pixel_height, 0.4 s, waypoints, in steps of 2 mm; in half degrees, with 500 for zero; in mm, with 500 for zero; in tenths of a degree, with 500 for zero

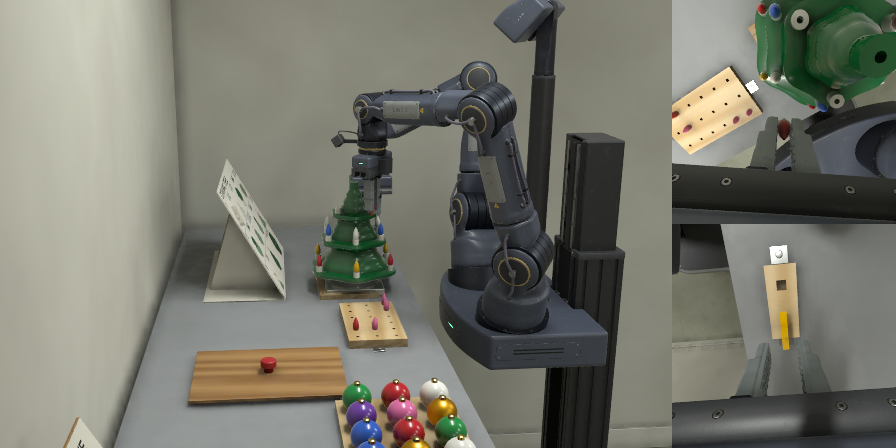R 92 562 2175, 0 100 0, -100 0 -9, 26. L 82 447 1864, 0 100 0, 52 0 86, 12. Base. Camera 1524, 0 26 97, 100 0 0

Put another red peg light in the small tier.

R369218481 L370189550500489500496 B500500500
